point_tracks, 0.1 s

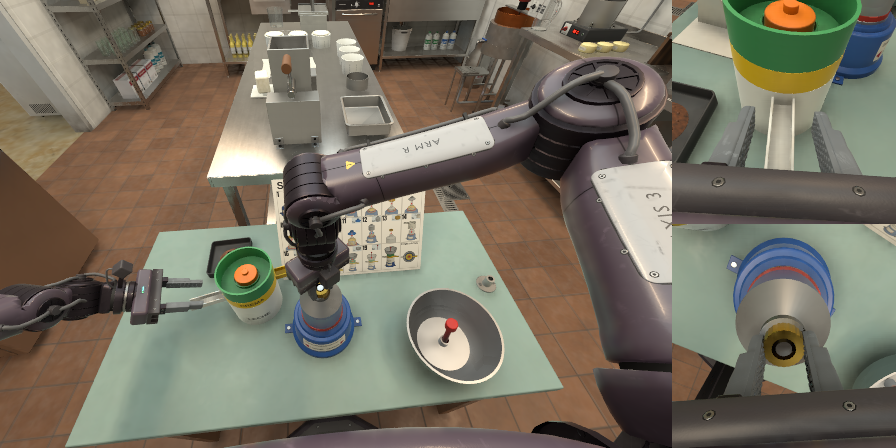R -32 135 556, 0 66 75, 79 -46 40, 31. L -331 167 635, 82 11 57, 34 71 -62, 48. Base. Camera 717, 0 -66 -75
0: (316.7, 254.7, 0.465)
1: (309.7, 294.4, 0.546)
2: (329.4, 280.8, 0.566)
10: (133.3, 295.3, 0.567)
11: (196.2, 305.9, 0.614)
12: (195.9, 281.0, 0.656)
base: (0.000, 0.000, 0.000)

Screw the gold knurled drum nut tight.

0: (316.2, 254.2, 0.464)
1: (305.2, 294.7, 0.543)
2: (332.9, 279.8, 0.566)
10: (133.3, 295.3, 0.567)
11: (196.1, 306.0, 0.614)
12: (195.8, 281.1, 0.656)
